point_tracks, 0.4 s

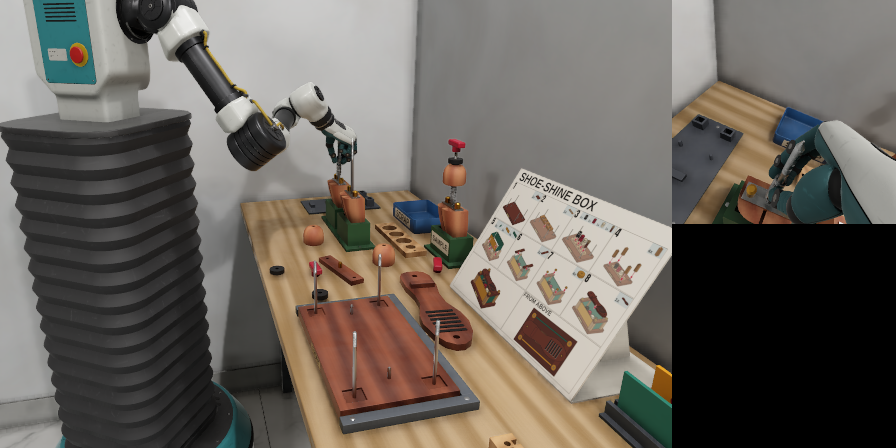R 9 -188 1557, -9 77 63, 97 -8 24, 7, tips 15 35 124, 25 57 126, 7 58 125, -10 43 56, -22 42 52. Base. Camera 536, -1 -94 -33
0: (342.0, 120.2, 1.481)
1: (333.4, 157.7, 1.553)
2: (342.5, 157.2, 1.560)
3: (0.015, 0.035, 0.124)
4: (0.025, 0.057, 0.126)
5: (0.007, 0.058, 0.125)
6: (-0.010, 0.043, 0.056)
7: (-0.022, 0.042, 0.052)
base: (0.000, 0.000, 0.000)

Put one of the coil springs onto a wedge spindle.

0: (342.1, 127.2, 1.487)
1: (334.7, 164.0, 1.561)
2: (341.4, 163.7, 1.566)
3: (0.016, 0.041, 0.123)
4: (0.024, 0.054, 0.125)
5: (0.006, 0.053, 0.123)
6: (-0.010, 0.042, 0.058)
7: (-0.022, 0.040, 0.053)
